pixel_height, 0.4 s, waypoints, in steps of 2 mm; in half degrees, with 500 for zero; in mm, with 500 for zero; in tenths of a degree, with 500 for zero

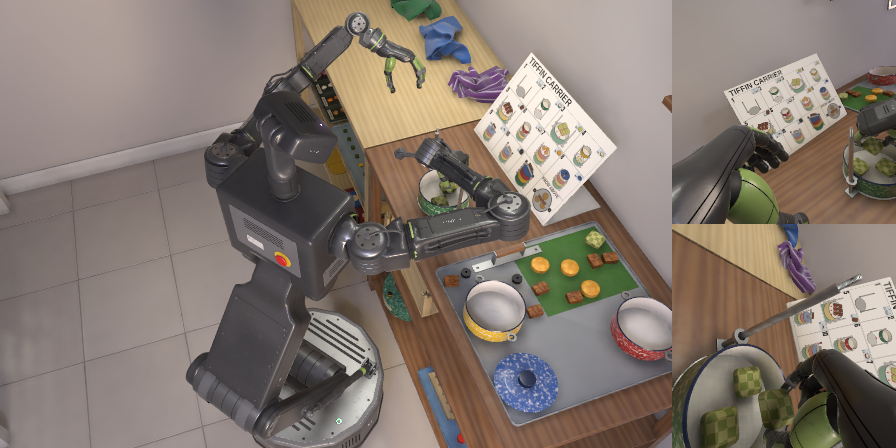R 284 1371 1182, 27 95 -15, 44 2 90, 26, tips 15 18 124, 15 74 126, 7 44 65, -10 42 57, -21 41 52. L 158 1218 1417, 18 89 -42, -98 19 -2, 60, tips 15 -9 125, 21 -85 125, 4 -84 125, -12 -85 122, -27 -87 109. Base. Camera 2286, -3 80 60, 100 4 0

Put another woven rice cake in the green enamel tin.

R453183453500500500485t500506499i500494499m500500500r500499501l501500500 L405085534t500500500i500500500m500500500r500500500l500500500 B500500500
